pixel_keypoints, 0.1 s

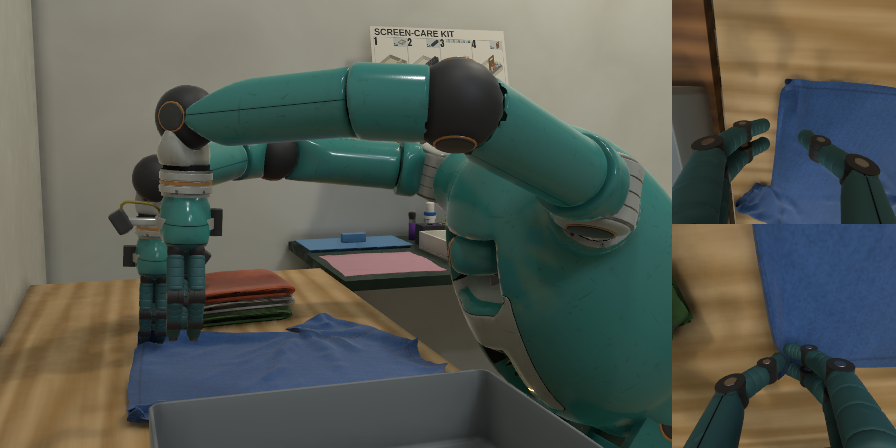R -280 164 1136, -6 99 12, 24 13 -96, 0, tips 0 -5 146, 12 8 147, -12 7 147. L -179 113 863, -5 99 12, -26 -13 96, 30, tips 0 24 145, 12 -23 146, -12 -23 147. Base. Camera 357, 0 -99 -14

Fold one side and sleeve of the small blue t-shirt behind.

R319543500t500518490i500485493m500487494 L365450522362593524368609521t500501500i500499500m500500500 B500500500
